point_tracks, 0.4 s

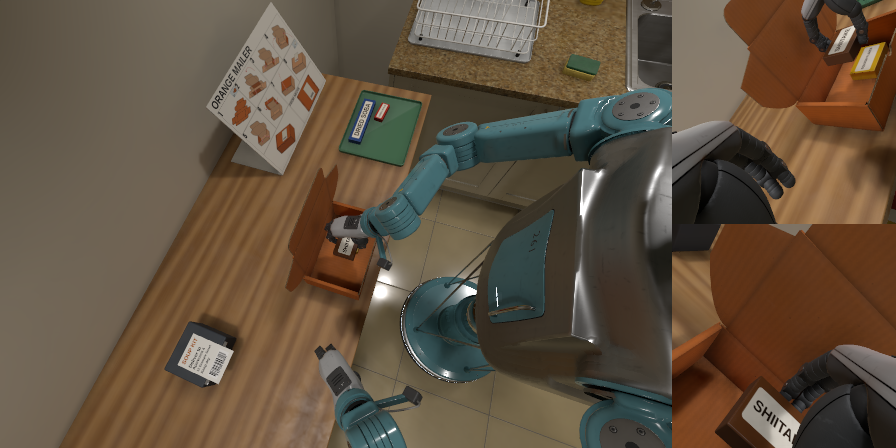R 30 45 794, 8 38 92, -94 -27 19, 50, tips 15 14 124, 21 78 125, 4 79 125. L 11 298 646, 7 38 92, 66 68 -33, 40, tips 15 -19 124, 21 -74 126, 4 -74 125. Base. Camera 1762, -7 -38 -92
0: (344.6, 223.1, 0.683)
1: (360.0, 244.6, 0.788)
2: (333.9, 237.0, 0.801)
3: (0.015, 0.014, 0.124)
4: (0.021, 0.078, 0.125)
5: (0.004, 0.079, 0.125)
10: (336.5, 369.9, 0.535)
11: (349.8, 378.8, 0.636)
12: (330.7, 354.8, 0.656)
13: (0.015, -0.019, 0.124)
14: (0.021, -0.074, 0.126)
15: (0.004, -0.074, 0.125)
base: (0.000, 0.000, 0.000)

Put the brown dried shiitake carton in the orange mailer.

0: (337.2, 242.8, 0.668)
1: (350.8, 261.4, 0.773)
2: (329.9, 254.9, 0.784)
3: (0.016, 0.024, 0.123)
4: (0.021, 0.072, 0.124)
5: (0.004, 0.074, 0.124)
10: (336.5, 370.0, 0.535)
11: (349.7, 378.8, 0.636)
12: (330.8, 354.9, 0.656)
13: (0.015, -0.020, 0.125)
14: (0.021, -0.075, 0.126)
